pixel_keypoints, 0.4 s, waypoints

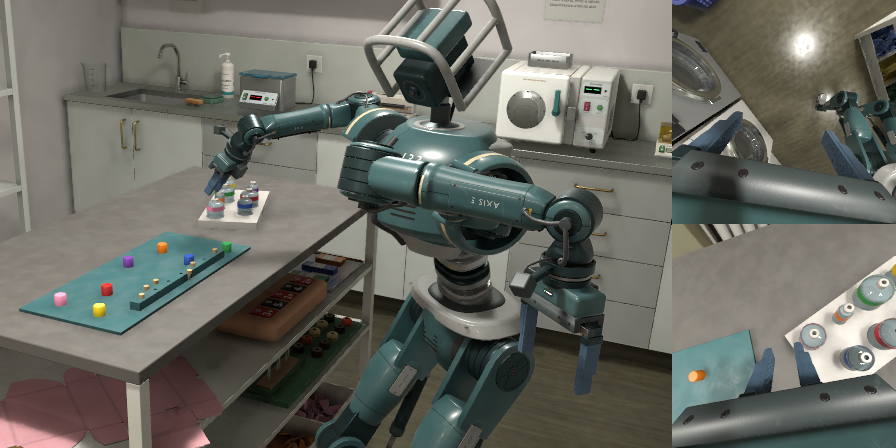R -325 -95 2084, -54 68 50, 44 -27 85, 28. L 292 187 1058, -4 95 32, -39 -31 87, 110. Base. Camera 706, 4 -95 -32

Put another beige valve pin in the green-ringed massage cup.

R392416430363475424371467427 L726583500 B500500500
